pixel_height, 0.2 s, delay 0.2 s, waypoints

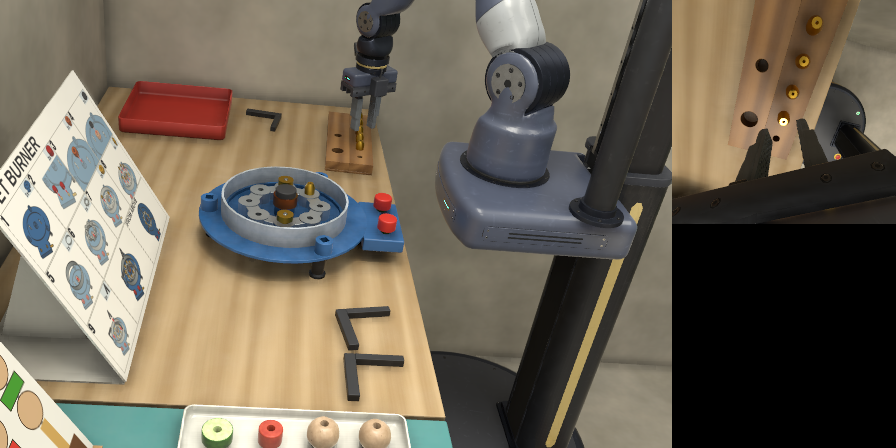R 129 616 1470, 0 100 0, 84 0 55, 32. Base. Camera 701, 6 51 86, 99 -11 0

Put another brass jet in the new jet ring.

R362122084500500500500 B500500501
